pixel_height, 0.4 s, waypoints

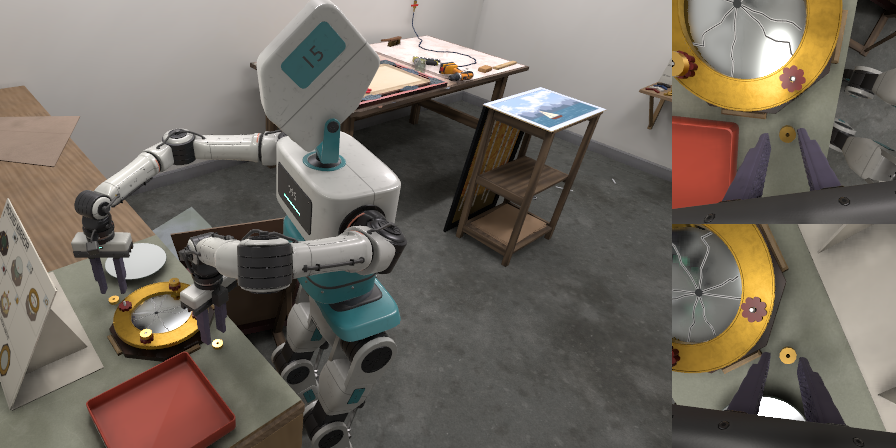R -526 906 960, 0 100 -1, -100 0 -9, 38. L -233 905 822, 0 100 0, 56 0 83, 38. Base. Camera 969, 4 56 82, 100 -7 0

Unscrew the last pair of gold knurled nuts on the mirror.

R123273104500579499500 L198325094500579500500 B500500500
